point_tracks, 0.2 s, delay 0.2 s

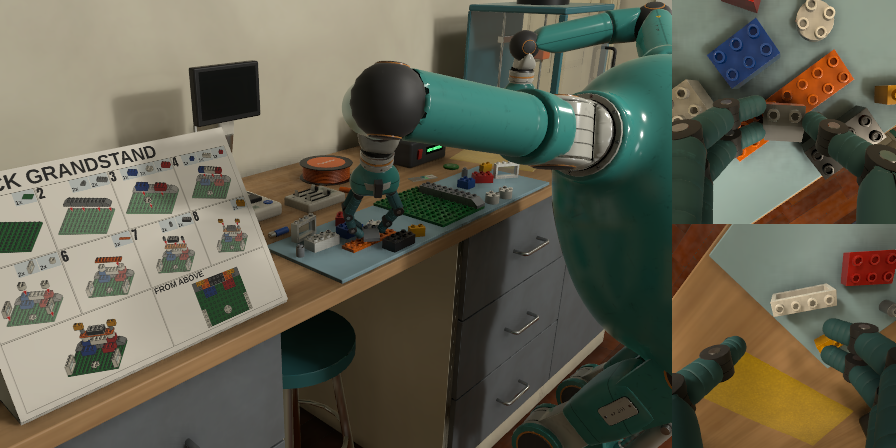R 457 -214 1597, 0 93 37, -100 3 -8, 57, tips 0 -38 146, 12 37 146, -12 36 147. L 67 5 1206, -4 77 64, 99 -4 11, 27, tips 0 22 145, 12 -22 147, -12 -22 147. Base. Camera 494, 0 -93 -37
0: (518.5, 92.1, 1.553)
1: (528.2, 139.0, 1.600)
2: (498.7, 139.6, 1.594)
3: (0.000, -0.038, 0.146)
4: (0.012, 0.037, 0.146)
5: (-0.012, 0.036, 0.147)
10: (374.2, 175.0, 1.129)
11: (381.5, 225.2, 1.208)
12: (357.5, 226.3, 1.203)
13: (0.000, 0.022, 0.145)
14: (0.012, -0.022, 0.147)
15: (-0.012, -0.022, 0.147)
base: (0.000, 0.000, 0.000)

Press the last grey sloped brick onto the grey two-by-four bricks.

0: (518.5, 92.1, 1.553)
1: (528.2, 139.0, 1.600)
2: (498.6, 139.6, 1.594)
10: (374.1, 175.1, 1.129)
11: (383.4, 225.2, 1.209)
12: (355.5, 226.5, 1.203)
13: (0.000, 0.026, 0.145)
14: (0.012, -0.025, 0.147)
15: (-0.012, -0.026, 0.147)
